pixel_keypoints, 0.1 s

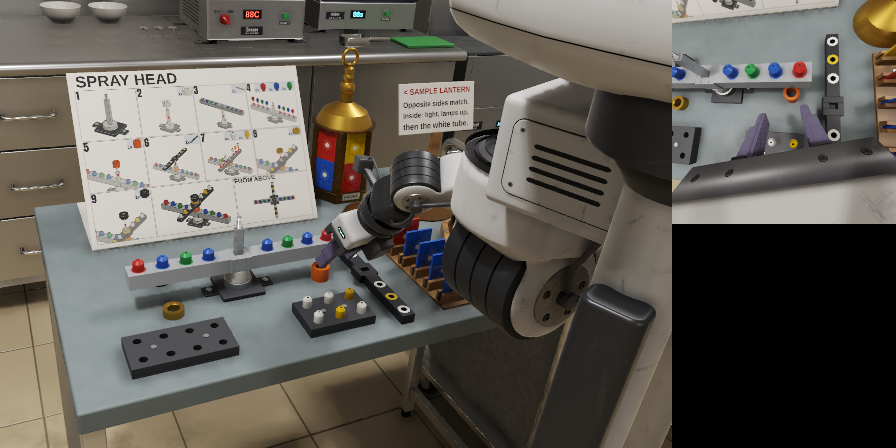R 1 48 1026, -46 46 76, 76 -23 61, 44. Base. Camera 590, 9 -88 -46

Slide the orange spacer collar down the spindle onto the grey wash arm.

R537505497483557505516544501 B500500500
